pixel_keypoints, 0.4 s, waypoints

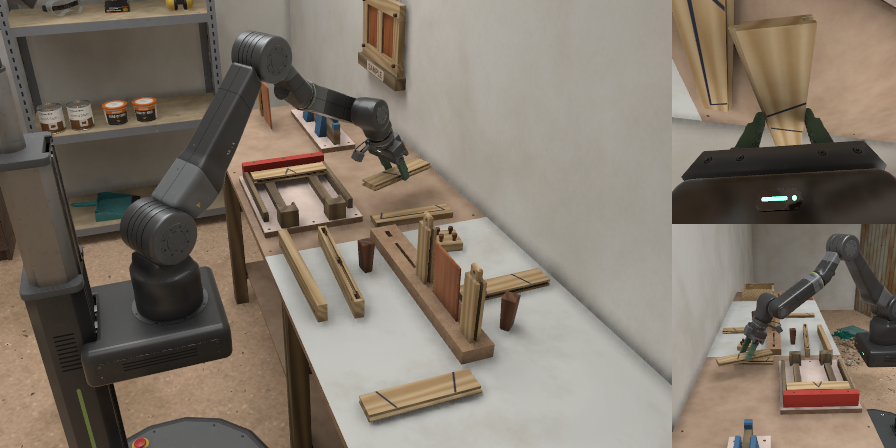R 171 -147 1808, 36 61 70, -65 -37 66, 56. Base. Camera 864, -1 -87 -50

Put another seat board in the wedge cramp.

R538373491555417507533412491 B500500500
